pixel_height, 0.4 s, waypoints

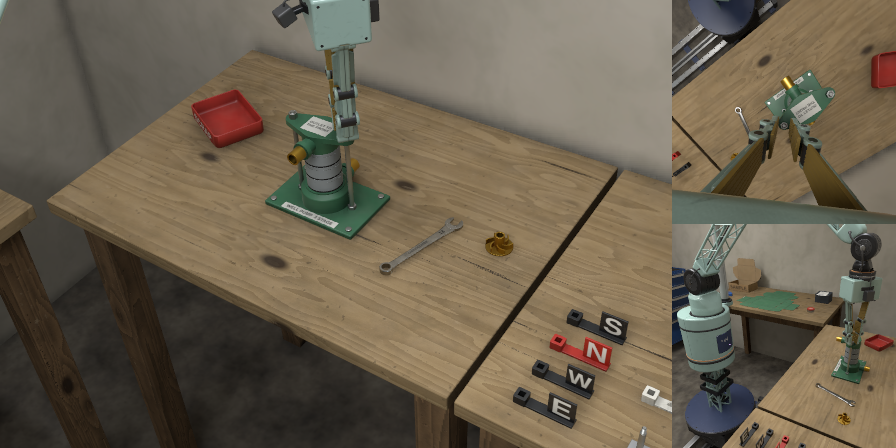R -50 811 1153, 0 100 0, -20 0 98, 22. Camera 997, -5 66 75, 100 8 0

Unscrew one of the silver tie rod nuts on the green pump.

R344120187500576501501
